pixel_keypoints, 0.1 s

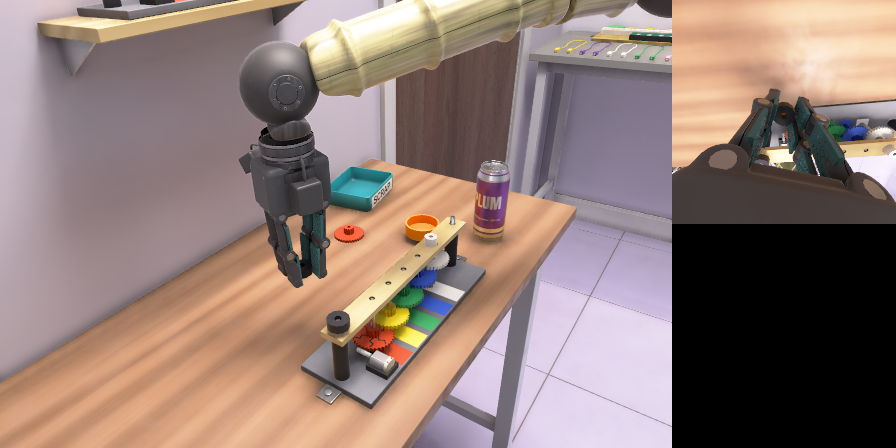R -45 49 662, 7 86 50, 86 -30 41, 22. Camera 488, -6 -86 -50

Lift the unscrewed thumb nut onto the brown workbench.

R434483508438605516453599500
